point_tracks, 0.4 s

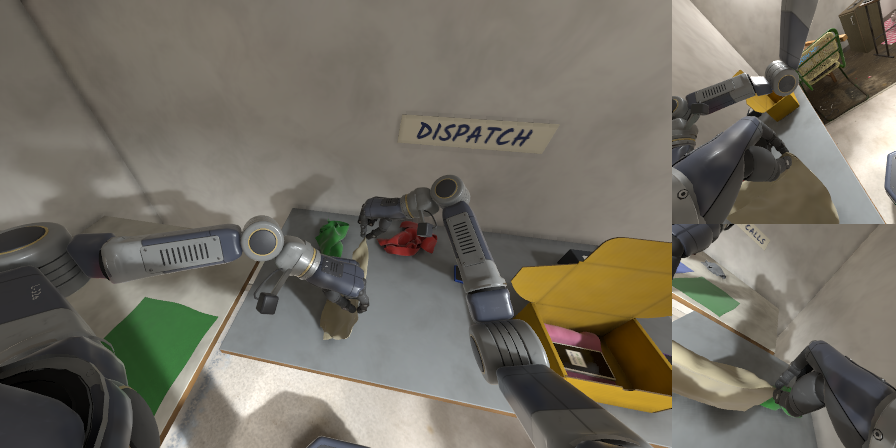R 77 25 658, -30 63 72, -89 -45 2, 0, tips 14 33 124, 17 47 124, 7 45 62, -10 43 56, -22 42 51. L 33 173 497, 23 74 64, -96 9 24, 0, tips 15 -47 123, 16 -62 125, 7 -45 63, -10 -43 56, -22 -42 51. Base. Head 10 42. Camera 683, 0 -74 -67
0: (382.6, 201.8, 0.572)
1: (366.5, 234.0, 0.658)
2: (359.9, 230.7, 0.658)
3: (0.014, 0.033, 0.124)
4: (0.017, 0.047, 0.124)
5: (0.007, 0.045, 0.062)
6: (-0.010, 0.043, 0.056)
7: (-0.022, 0.042, 0.051)
10: (338.0, 271.9, 0.420)
11: (346.4, 307.5, 0.499)
12: (356.0, 307.4, 0.494)
13: (0.015, -0.047, 0.123)
14: (0.016, -0.062, 0.125)
15: (0.007, -0.045, 0.063)
16: (-0.010, -0.043, 0.056)
17: (-0.022, -0.042, 0.051)
base: (0.000, 0.000, 0.000)
head: (0.175, 0.735)

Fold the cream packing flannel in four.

0: (394.4, 207.6, 0.579)
1: (378.2, 239.5, 0.664)
2: (371.6, 236.4, 0.665)
3: (0.016, 0.043, 0.121)
4: (0.019, 0.038, 0.121)
5: (0.007, 0.045, 0.063)
7: (-0.021, 0.042, 0.051)
10: (356.9, 280.1, 0.427)
11: (362.0, 314.0, 0.505)
12: (371.8, 313.9, 0.500)
13: (0.016, -0.053, 0.121)
14: (0.017, -0.055, 0.123)
15: (0.007, -0.045, 0.062)
17: (-0.021, -0.042, 0.051)
